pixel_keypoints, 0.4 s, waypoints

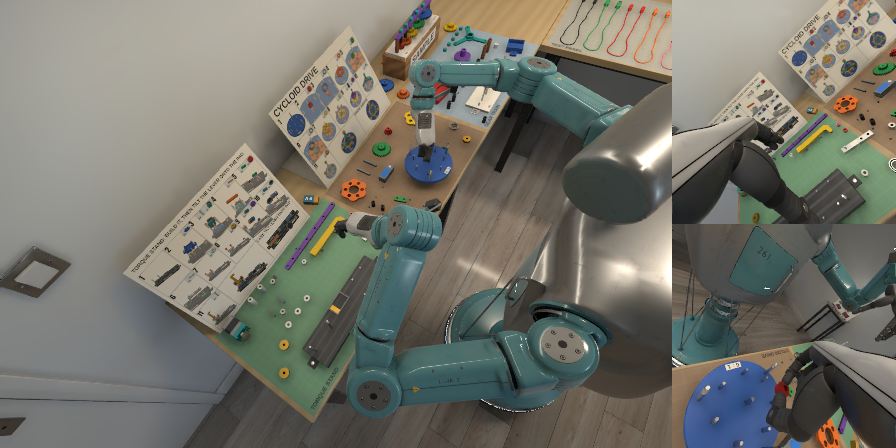R 257 -205 1004, 12 47 88, -8 88 -46, 6, tips 18 31 106, 19 61 108, 6 45 63. L 69 41 758, 13 47 87, 83 44 -36, 96, tips 15 12 123, 21 -106 124, 4 -106 125. Base. Camera 916, -13 -47 -87

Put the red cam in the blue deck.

R595356536590394530590402534t500502499i500496498m500499501 L527487501553544500508509500 B500499500
